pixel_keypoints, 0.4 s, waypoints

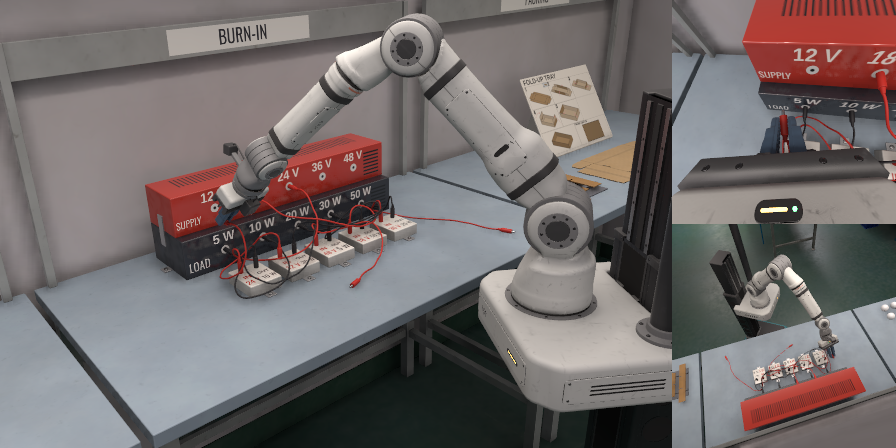R -251 -13 1450, -50 53 68, 64 -30 71, 11. Base. Camera 708, -4 -92 -39

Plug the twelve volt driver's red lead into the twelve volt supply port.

R402433542385478550392475542 B500500500
